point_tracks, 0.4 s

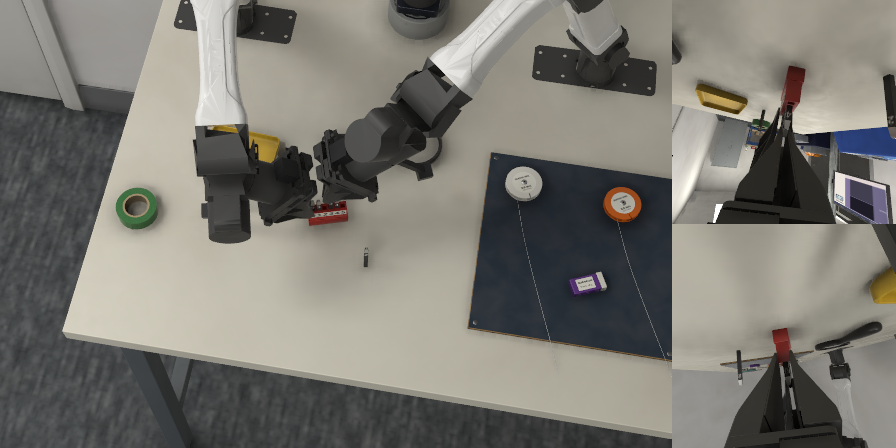R -46 -21 1674, 76 17 62, -16 -88 44, 14. L -8 -40 1647, -73 38 56, 12 89 -44, 5. Camera 2323, 0 -45 -89
0: (238.9, 193.7, 1.599)
1: (306.1, 219.0, 1.666)
2: (302.7, 199.0, 1.681)
10: (391.6, 162.5, 1.580)
11: (330.4, 203.5, 1.642)
12: (328.3, 188.5, 1.653)

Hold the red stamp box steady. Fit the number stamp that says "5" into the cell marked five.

0: (238.9, 193.7, 1.599)
1: (305.9, 218.3, 1.667)
2: (302.8, 199.6, 1.681)
10: (394.2, 147.7, 1.544)
11: (331.0, 189.6, 1.605)
12: (329.1, 175.2, 1.616)
